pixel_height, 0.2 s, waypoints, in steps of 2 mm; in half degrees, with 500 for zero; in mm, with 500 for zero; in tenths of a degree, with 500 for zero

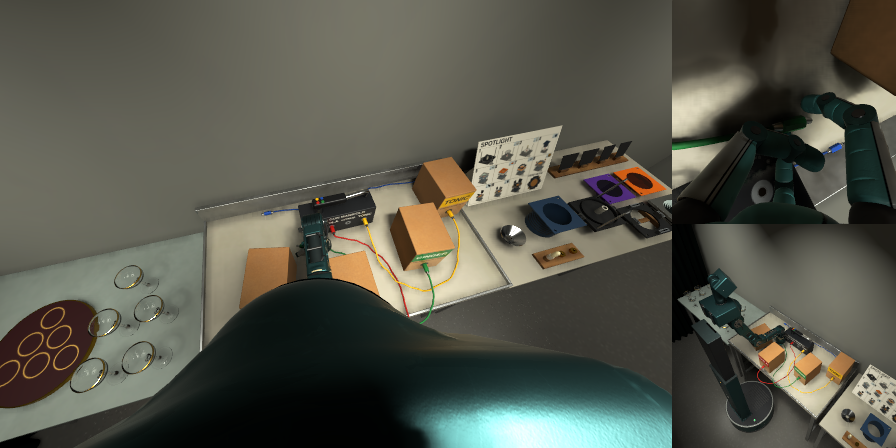R -120 850 388, -46 87 20, -80 -50 34, 42, tips 0 30 106, 25 15 152, -25 14 153. Base. Camera 1708, 0 86 51, 100 0 0

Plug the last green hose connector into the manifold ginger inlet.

R306248429500500500493t500500500i490494500m501499499 B500500500
